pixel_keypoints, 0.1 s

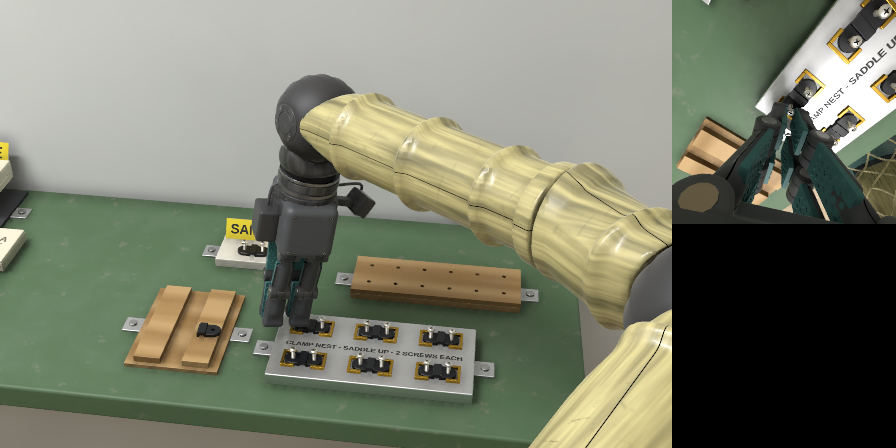R -56 92 1132, -17 85 49, 23 52 -82, 7. Camera 1533, 0 -84 -54

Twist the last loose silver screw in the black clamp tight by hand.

R466484499452607504447625507
